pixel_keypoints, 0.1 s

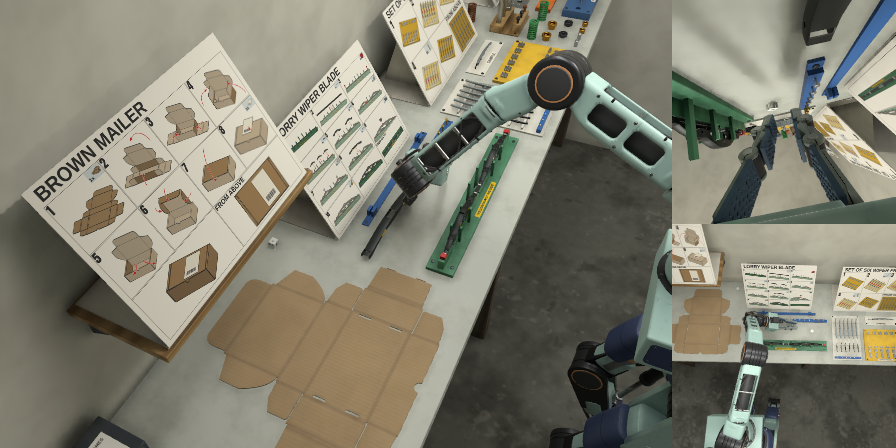R 261 -168 1515, 37 -25 89, -92 -25 31, 22. Base. Camera 1926, -7 -68 -73

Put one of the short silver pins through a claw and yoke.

R576408515596399514580394514 B500500500
